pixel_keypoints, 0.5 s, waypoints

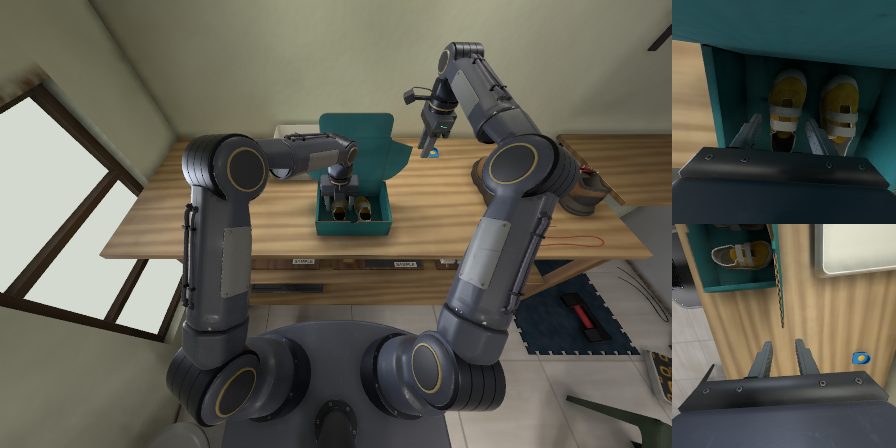R 261 -223 669, -4 58 82, 0 -82 58, 32. L 11 -60 753, 0 58 82, 100 0 0, 64. Base. Camera 629, 0 -58 -82

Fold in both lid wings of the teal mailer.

R602328500 L486391370499443383476438394 B500500500
